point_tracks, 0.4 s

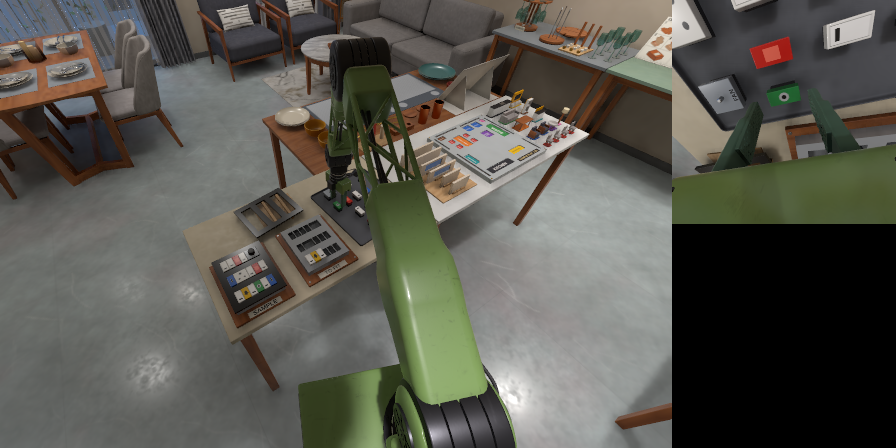R 9 -100 1321, 0 65 76, 62 59 -52, 60. Head -11 49. Camera 987, 0 -66 -75
0: (337.1, 178.6, 1.230)
1: (331.5, 194.8, 1.341)
2: (342.9, 205.1, 1.300)
head: (-0.184, 0.854)

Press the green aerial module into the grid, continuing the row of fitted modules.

0: (336.9, 183.3, 1.248)
1: (331.3, 198.9, 1.360)
2: (342.6, 209.1, 1.319)
head: (-0.185, 0.854)
